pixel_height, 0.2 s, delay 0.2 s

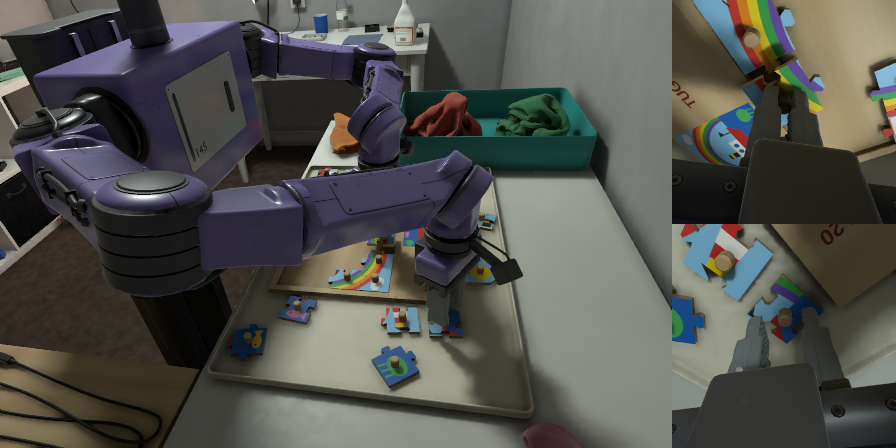R 117 489 440, 0 100 -1, 68 0 73, 30. L 40 481 638, 0 100 0, -63 0 77, 11. Base. Camera 534, -6 58 81, 100 10 0

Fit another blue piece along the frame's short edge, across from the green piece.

R444315026500500500495 L382236034500500500496 B500500500
